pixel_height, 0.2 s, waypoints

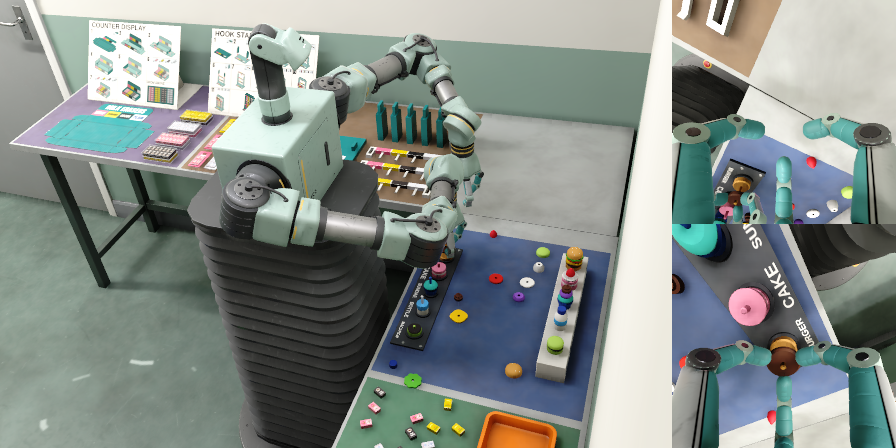R 144 1222 1392, 0 100 0, -13 0 99, 30, tips 0 -24 133, 20 11 133, -19 11 133. L 212 1196 1562, 0 100 0, 79 0 61, 46, tips 0 31 133, 27 -15 132, -27 -15 133. Base. Camera 1262, -7 62 78, 99 11 0

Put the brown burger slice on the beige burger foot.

R445251026501501500486t500513492i483490488m517490488 L462197065500500501499t500501499i500500500m500500500 B500500500
